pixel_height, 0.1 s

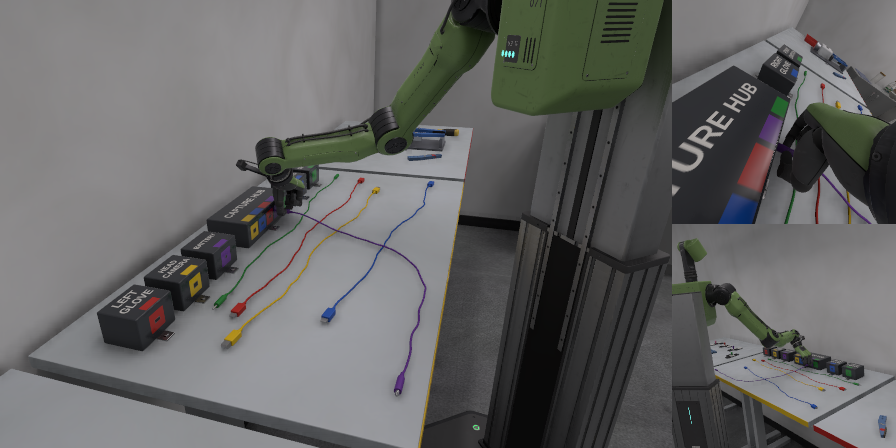R -139 495 1157, -6 100 2, 37 0 93, 0, tips 15 38 105, 18 57 108, 6 45 63, -10 43 55. Base. Camera 517, 0 41 91, 100 1 0

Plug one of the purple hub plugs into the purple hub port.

R282214023500500500500t506525482i506474479m500500500r500500500 B500500500
